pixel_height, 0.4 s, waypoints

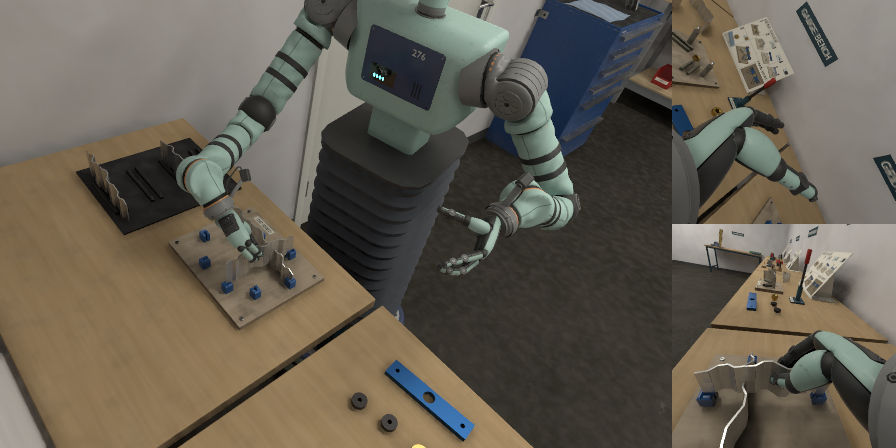R -40 774 712, 54 83 16, 29 -1 -96, 0, tips 13 33 104, 18 43 104, 4 42 103. L 272 531 570, -99 -8 -7, -3 -39 92, 81, tips 13 10 103, 18 -89 104, 3 -89 105. Base. Camera 854, 11 68 73, 99 -17 0

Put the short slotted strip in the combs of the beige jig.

R257254074503500497500t501514495i499492496m500495497 L443237323 B500500500
